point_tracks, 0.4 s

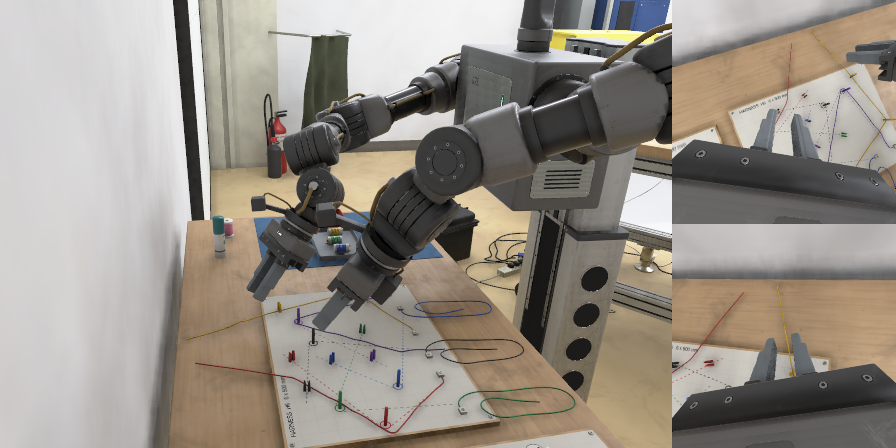R -139 117 977, -54 84 3, -48 -34 81, 22. L -12 124 755, -52 69 50, 37 -35 86, 22. Camera 548, 2 -92 -38
0: (293.1, 232.0, 0.973)
1: (261.2, 294.1, 0.960)
2: (252.5, 283.7, 0.994)
10: (375.3, 255.8, 0.695)
11: (332.1, 306.2, 0.773)
12: (320.4, 321.1, 0.737)

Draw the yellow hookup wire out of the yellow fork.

0: (288.4, 254.2, 0.984)
1: (256.8, 315.9, 0.971)
2: (248.3, 304.9, 1.005)
10: (375.1, 255.8, 0.695)
11: (331.9, 306.2, 0.773)
12: (320.2, 321.1, 0.737)
